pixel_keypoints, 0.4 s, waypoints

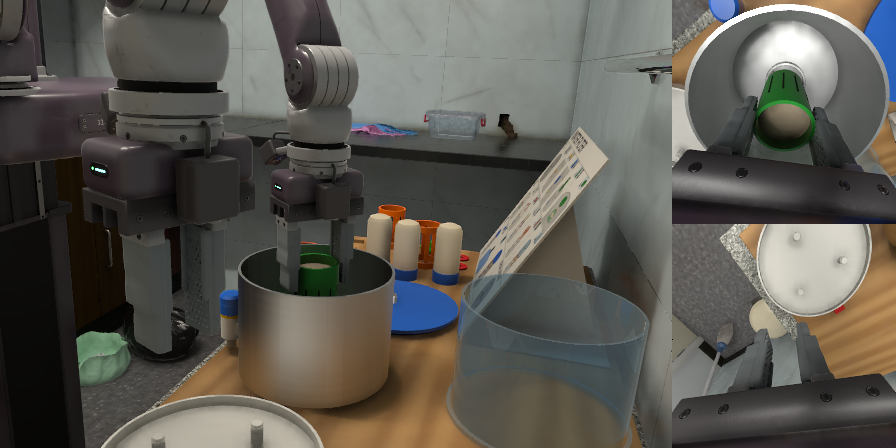R -106 65 393, -4 96 27, 65 -18 74, 28. L -25 59 683, -4 96 27, 86 -10 49, 56. Base. Camera 375, 4 -96 -27

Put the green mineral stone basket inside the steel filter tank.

R336375500 L483444511506586507453600511 B500500500
